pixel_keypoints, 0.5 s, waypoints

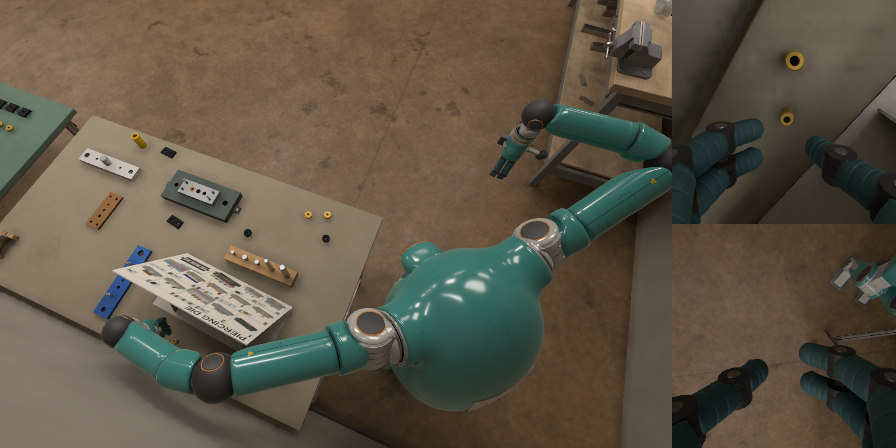R 499 -172 1059, 3 40 92, -46 82 -34, 22, tips 0 -20 146, 12 19 146, -12 19 147. L -498 344 1021, 3 40 92, -13 -91 40, 29, tips 0 24 145, 12 -22 146, -12 -23 146. Base. Camera 1983, -2 -40 -92

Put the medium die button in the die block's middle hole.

R678379500663409499659420502t500500500i500500500m500501501 L318668547338659543337689541t500500500i500500500m500500500 B500500500
